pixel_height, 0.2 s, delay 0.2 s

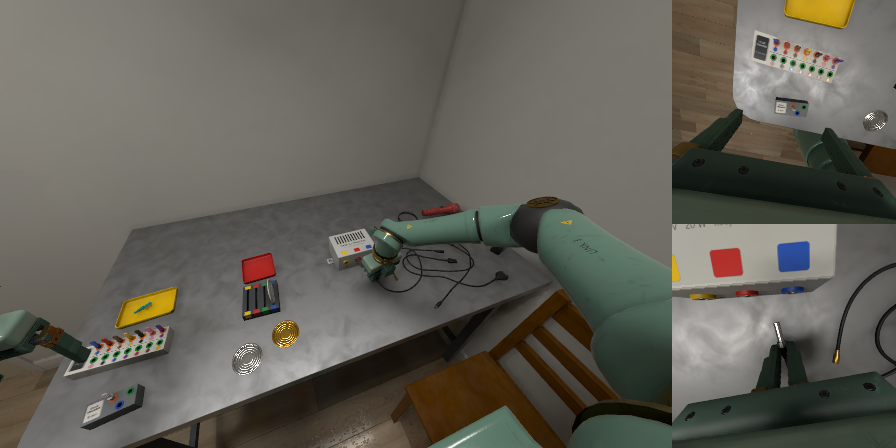R 125 596 444, -7 99 13, 88 0 47, 10. L -504 428 134, 0 100 0, 95 0 33, 110. Base. Head -19 40. Camera 618, 0 64 77, 100 0 0

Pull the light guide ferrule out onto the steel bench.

R374277015500500500490 L036366190 B500500500
